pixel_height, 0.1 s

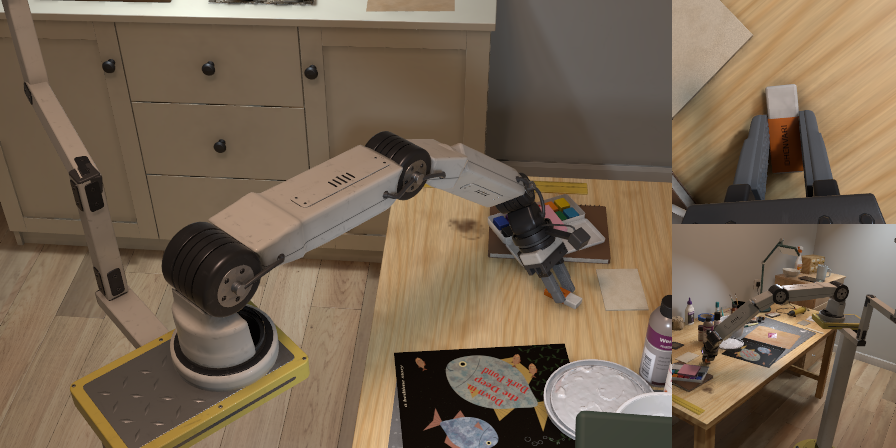R 318 1191 1259, 44 82 -37, -64 0 -77, 21. Camera 1209, -3 63 77, 100 5 0

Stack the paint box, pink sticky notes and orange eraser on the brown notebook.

R562279040500498500479
